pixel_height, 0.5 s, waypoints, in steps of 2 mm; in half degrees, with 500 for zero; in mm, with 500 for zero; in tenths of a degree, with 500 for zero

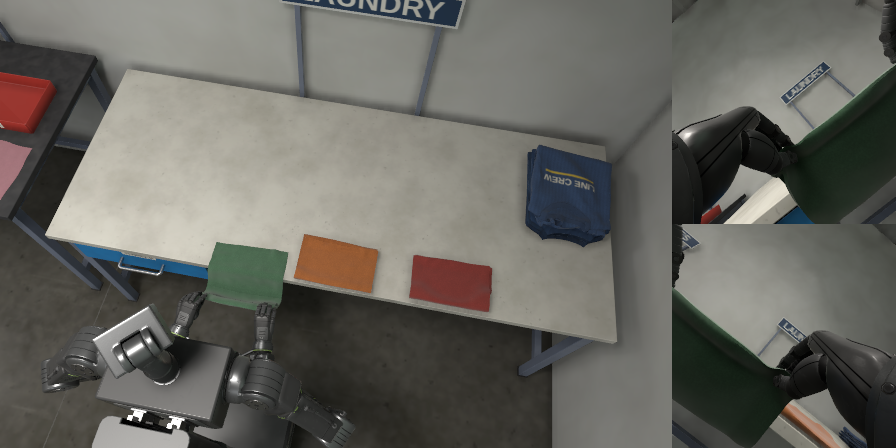R -202 1602 505, 1 53 85, 1 -85 53, 1, tips 12 34 103, 16 49 105, 3 46 105, -11 42 102, -23 43 92. L -398 1601 540, 29 53 80, -19 85 -49, 0, tips 14 -32 104, 18 -46 106, 2 -43 105, -11 -39 103, -24 -40 92. Base. Camera 2467, 2 89 45, 100 -2 0

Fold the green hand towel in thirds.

R263291454479500501499t504525487i500483493m501492496r500501500l500501500 L203280455480500507500t503471485i497519491m501507497r500500500l500500500 B500500500
